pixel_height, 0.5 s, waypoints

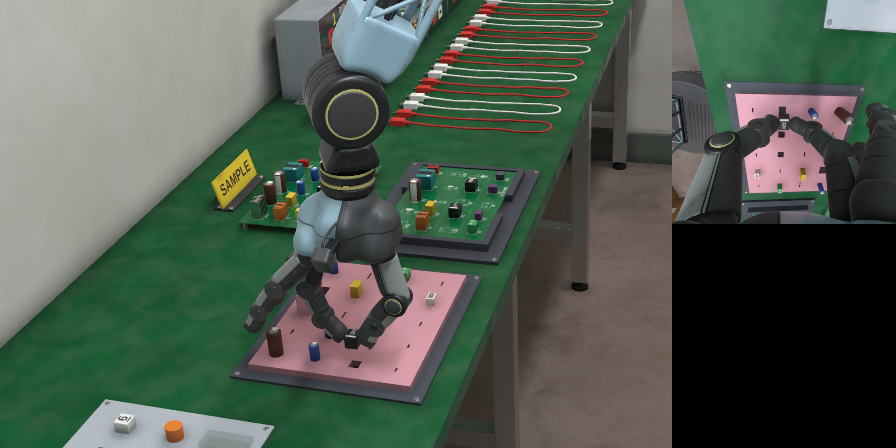R -41 685 1093, -5 100 1, -93 -6 35, 12, tips 0 -18 176, 30 110 168, 0 17 178, -30 111 167. Camera 736, -4 45 89, 100 9 0

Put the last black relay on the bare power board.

R396244074501500500488t500503499i500501500m500494498r500500500
